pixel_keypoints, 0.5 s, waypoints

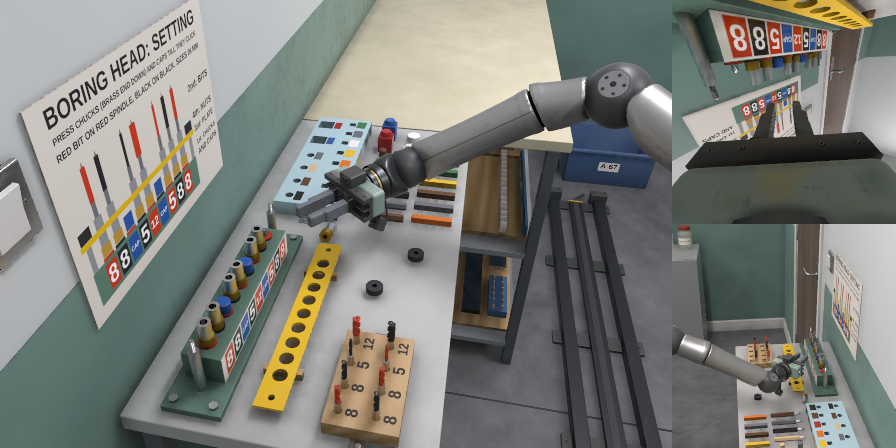R -45 -16 986, -80 39 -46, 60 46 -65, 24. Base. Camera 1515, -2 -81 -59

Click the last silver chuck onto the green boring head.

R528445501465475501480492501 B500382500
